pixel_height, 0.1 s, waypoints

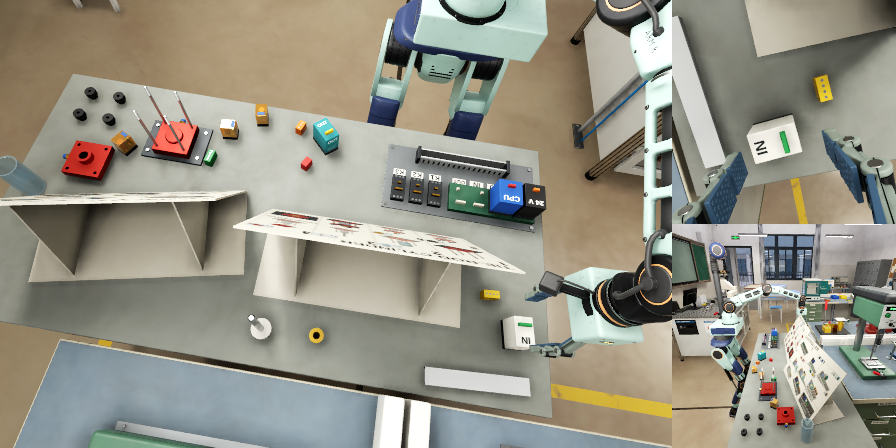R 394 669 102, -2 100 1, 9 -1 100, 78. Base. Camera 778, 5 92 39, 100 -5 0

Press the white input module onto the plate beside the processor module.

R537328099498500500500 B500499500
